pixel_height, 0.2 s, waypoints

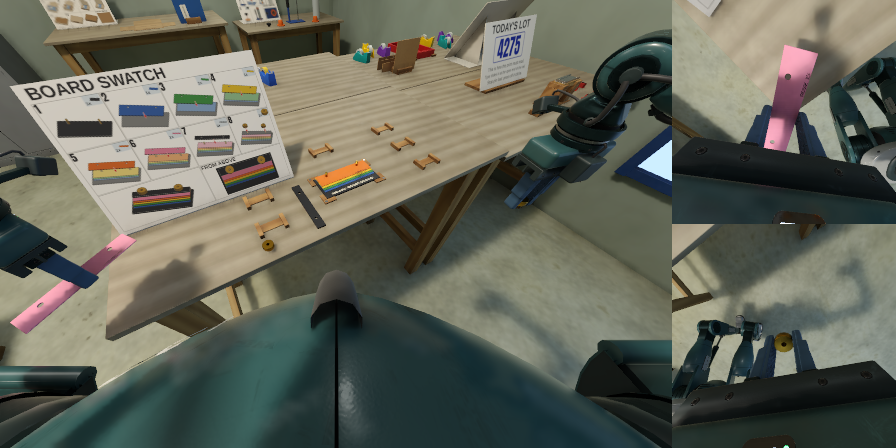R 343 297 295, -1 100 -1, 96 1 26, 24. L -388 306 149, 0 100 -1, 92 0 -39, 35. Base. Head 0 52. Camera 419, 0 78 62, 100 0 0

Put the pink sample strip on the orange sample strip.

R520198121500500500491 L073273113500500500492 B520476527
